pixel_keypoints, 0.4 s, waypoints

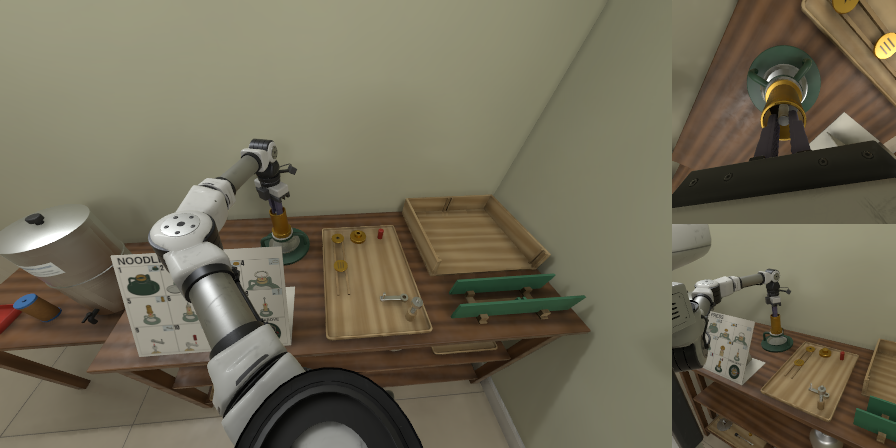R -209 -47 798, 0 73 68, 81 40 -42, 15. Base. Camera 704, 0 -73 -69

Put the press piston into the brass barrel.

R435443514436480517446488510 B500500500
